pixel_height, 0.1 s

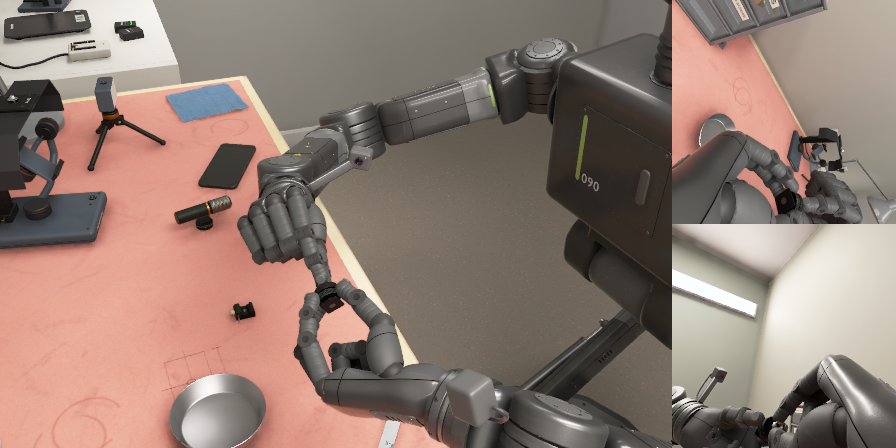R -15 393 463, 34 30 -89, -31 -86 -40, 0, tips 14 36 124, 17 55 124, 7 44 66, -10 40 59, -21 40 53. L -5 401 434, -33 -23 92, 84 -51 18, 14, tips 15 -30 124, 23 -59 125, 6 -60 125, -10 -43 56, -22 -42 51. Camera 616, 0 58 81, 100 0 0

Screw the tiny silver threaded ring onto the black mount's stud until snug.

R319274223513512464500t504510497i501493497m500500499r500501499l501500500 L328301214500500500486t503476492i498513495m500512494r499501500l500500500
